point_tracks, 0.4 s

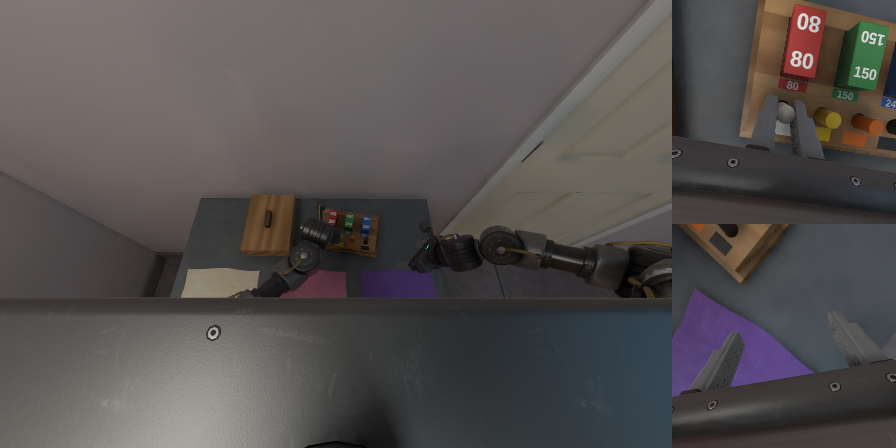R 239 99 771, -30 14 94, 71 -63 32, 88. L -31 34 842, 9 4 100, 98 18 -9, 15. Base. Head 0 63. Camera 1620, 0 -45 -89
0: (435.2, 252.8, 0.657)
1: (398.8, 265.3, 0.753)
2: (419.2, 242.7, 0.788)
10: (321.2, 232.5, 0.722)
11: (331.0, 233.5, 0.840)
12: (321.3, 231.7, 0.843)
base: (0.000, 0.000, 0.000)
head: (0.001, 1.099)

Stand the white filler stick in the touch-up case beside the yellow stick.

10: (321.5, 234.0, 0.730)
11: (330.4, 234.7, 0.848)
12: (322.3, 233.1, 0.851)
